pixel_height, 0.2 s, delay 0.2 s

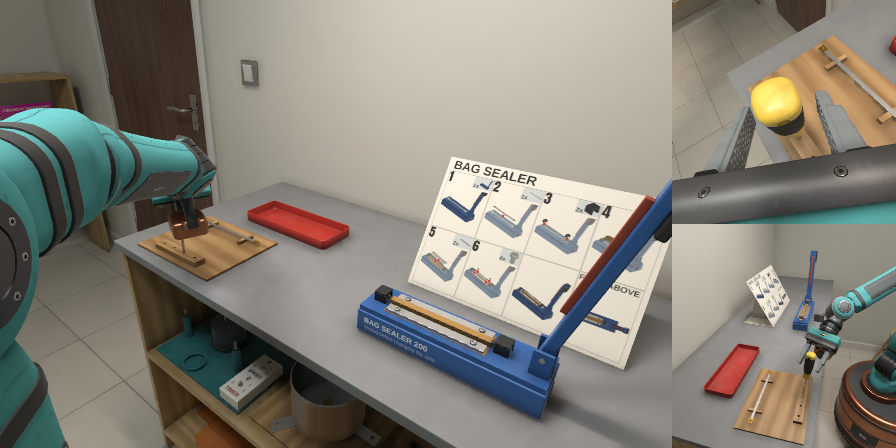R -349 351 862, -40 56 72, 87 -1 49, 58. Base. Camera 518, 1 42 91, 100 -2 0

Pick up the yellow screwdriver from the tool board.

R175202161462493468500
